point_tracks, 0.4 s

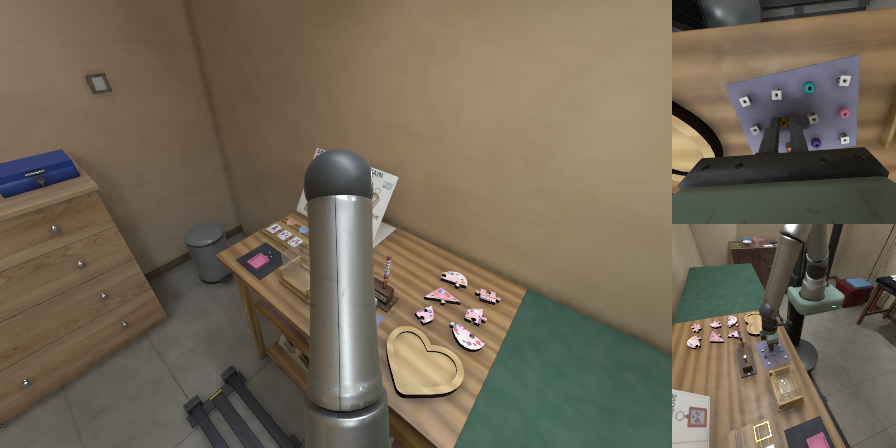R 56 285 861, 0 80 59, -75 -40 54, 13. Base. Camera 759, 0 -80 -60
0: (355.6, 291.9, 0.790)
1: (358.3, 321.9, 0.852)
2: (349.5, 315.5, 0.870)
base: (0.000, 0.000, 0.000)

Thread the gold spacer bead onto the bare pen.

0: (356.3, 282.2, 0.773)
1: (358.6, 313.3, 0.836)
2: (350.3, 307.3, 0.853)
